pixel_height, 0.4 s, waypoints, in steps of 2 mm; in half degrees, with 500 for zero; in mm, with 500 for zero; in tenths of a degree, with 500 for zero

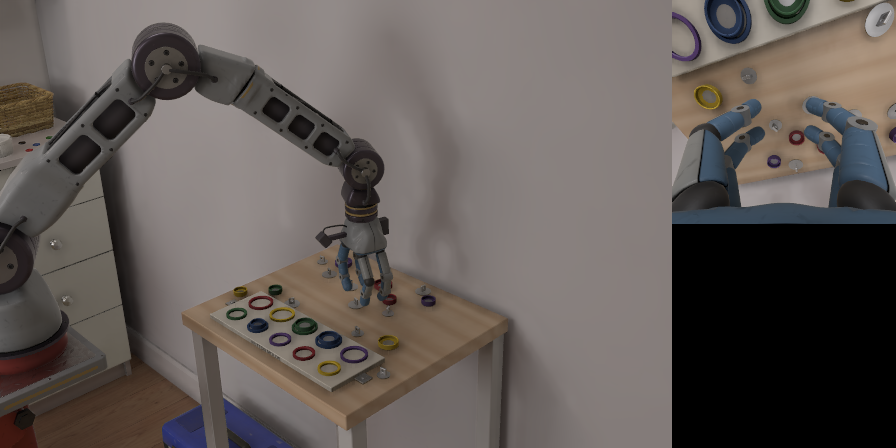R 19 774 1416, 0 100 0, -46 0 89, 49, tips 18 -33 147, 18 33 147, -18 33 147, -18 -32 146. Base. Camera 1634, -2 41 91, 100 5 0

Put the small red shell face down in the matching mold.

R379286420500519500501t500500500i500500500m500500500r500500500 B500500500
